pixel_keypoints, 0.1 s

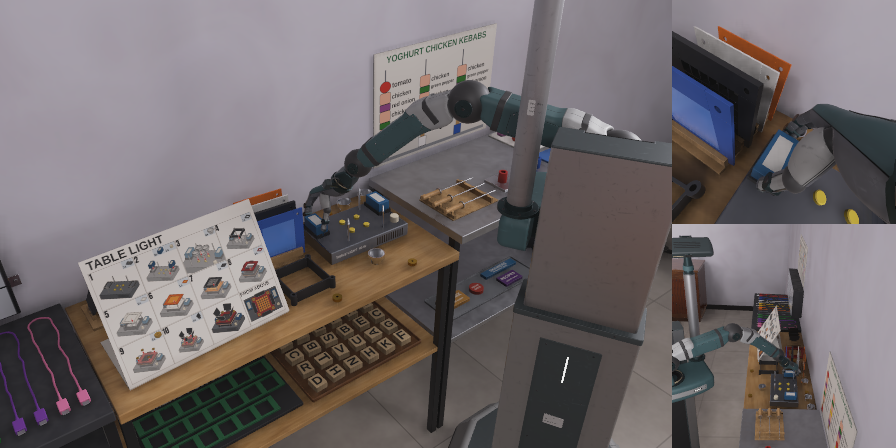R -59 -7 1785, -20 94 28, -58 -34 74, 63, tips 17 4 124, 22 82 125, 7 82 122. Base. Camera 1033, -3 -84 -54

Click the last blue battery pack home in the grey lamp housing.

R487437501486501503473490497t503560482i498465491m498483498 B500500500
